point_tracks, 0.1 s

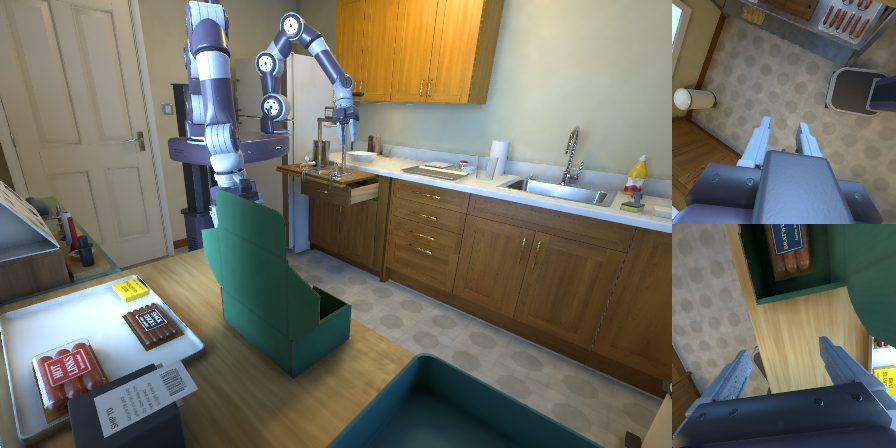R -228 20 807, 11 93 36, -69 33 -64, 94. L 47 -325 1273, 9 99 -5, -88 10 47, 38. Base. Camera 469, 4 -94 -34
0: (232.0, 183.8, 0.764)
1: (261.9, 223.5, 0.844)
2: (221.4, 239.4, 0.770)
10: (344.1, 109.2, 1.278)
11: (340.4, 141.0, 1.286)
12: (353.8, 137.7, 1.259)
base: (0.000, 0.000, 0.000)

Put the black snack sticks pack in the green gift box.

0: (211.9, 184.4, 0.767)
1: (243.3, 222.8, 0.851)
2: (201.5, 239.2, 0.779)
10: (344.0, 109.1, 1.278)
11: (340.3, 141.0, 1.286)
12: (353.7, 137.6, 1.259)
base: (0.000, 0.000, 0.001)
